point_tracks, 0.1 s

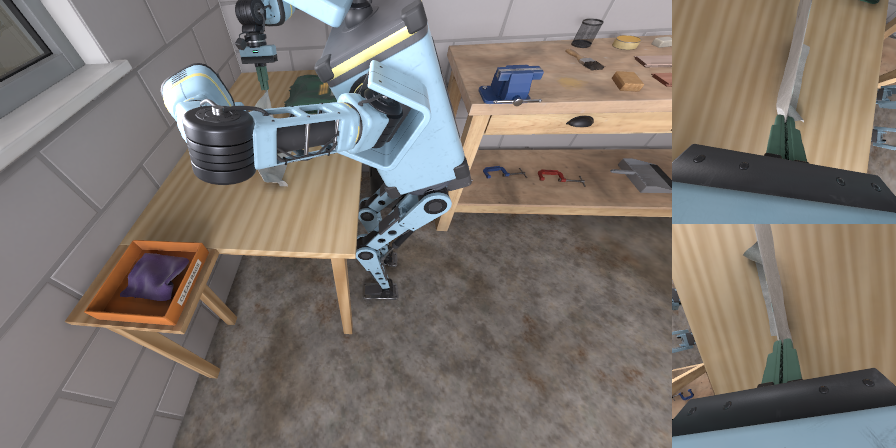R -251 -486 987, 5 80 59, -99 -3 13, 1. L -281 -268 833, 13 19 97, 99 4 -14, 2. Base. Camera 1481, -8 -63 -77
0: (256.2, 45.1, 0.916)
1: (266.6, 85.1, 0.986)
2: (260.8, 85.3, 0.989)
10: (219.3, 109.2, 0.716)
11: (244.1, 132.9, 0.831)
12: (237.2, 133.0, 0.834)
base: (0.000, 0.000, 0.000)

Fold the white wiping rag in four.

0: (248.7, 50.5, 0.931)
1: (259.2, 89.6, 1.002)
2: (253.8, 89.8, 1.004)
10: (211.2, 114.9, 0.731)
11: (236.3, 137.4, 0.846)
12: (229.9, 137.4, 0.849)
